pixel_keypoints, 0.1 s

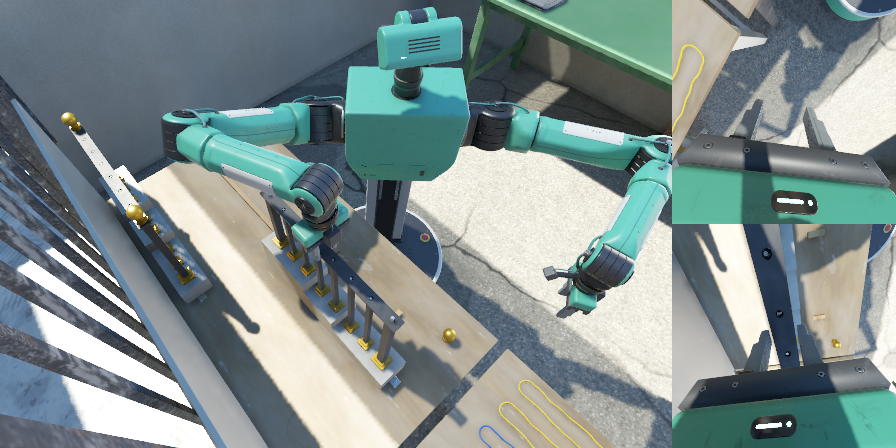R -26 54 859, 3 55 84, 76 -56 34, 35. L 581 202 1003, 3 55 84, 35 -79 50, 54. Base. Camera 1121, -3 -55 -84

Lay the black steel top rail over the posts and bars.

R484490502475548499499523503 L748587500 B500500500
